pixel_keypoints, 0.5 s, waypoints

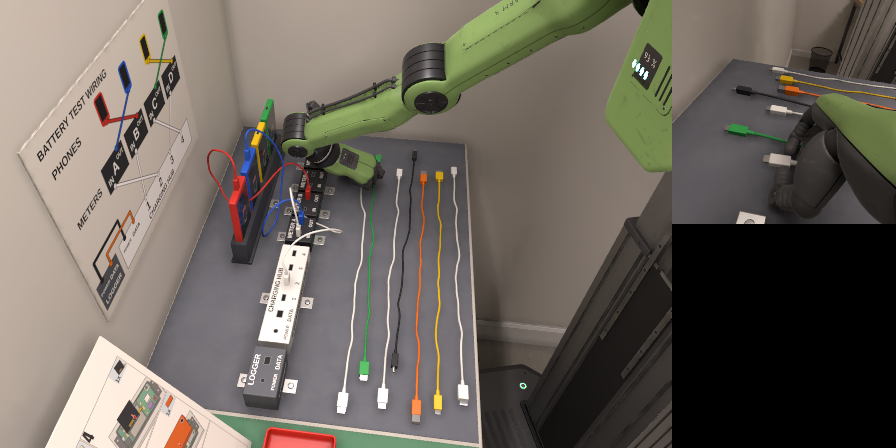R 54 -104 1230, 9 30 95, 97 20 -16, 8, tips 17 31 106, 18 63 108, 6 44 74, -10 40 66. Base. Camera 824, 0 -69 -73

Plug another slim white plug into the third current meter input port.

R521395500516426500531430499t500501500i500501499m500500500r500500499
